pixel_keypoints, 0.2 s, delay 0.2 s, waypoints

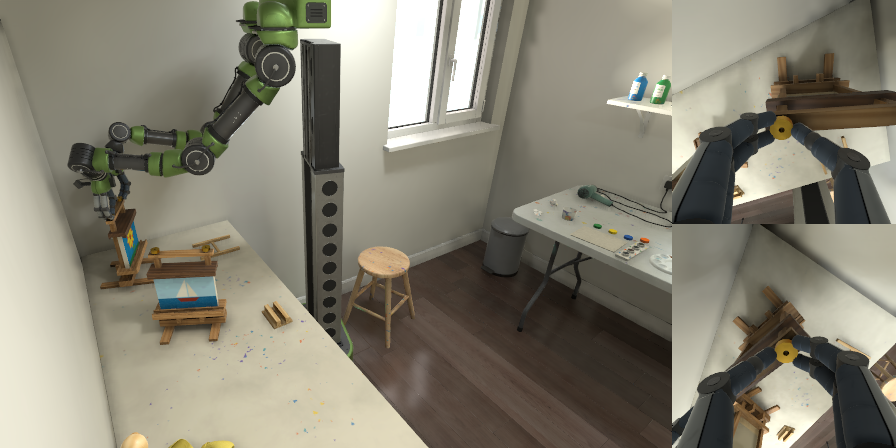R -823 -104 1556, -1 88 47, 39 -43 81, 16, tips 0 -17 144, 12 17 146, -12 16 146. L -788 -36 1433, -2 89 46, -7 -46 88, 16, tips 0 16 145, 12 -17 146, -12 -17 146. Base. Camera 955, 1 -88 -47

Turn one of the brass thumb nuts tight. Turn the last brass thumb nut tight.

R275413501280458506286456496t500505499i500495499m500496499 L266436498277482494272486504t500496499i500505498m500505499 B500500500
